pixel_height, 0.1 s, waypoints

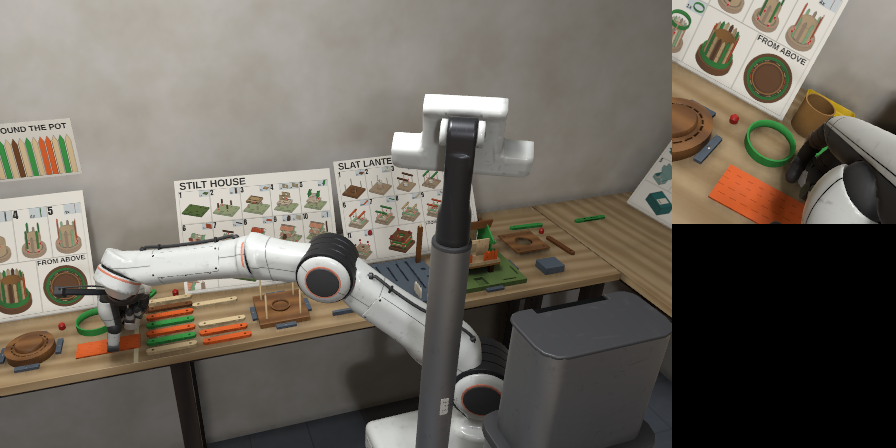R -519 846 1055, -17 99 -4, -28 0 96, 31, tips 23 30 158, 23 103 160, 9 62 105, -14 57 93, -30 55 84. Base. Camera 871, 0 46 89, 100 1 0

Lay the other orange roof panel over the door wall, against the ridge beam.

R113337023500500500501t500499500i500500500m500500499r500500500l500500500 B500500500
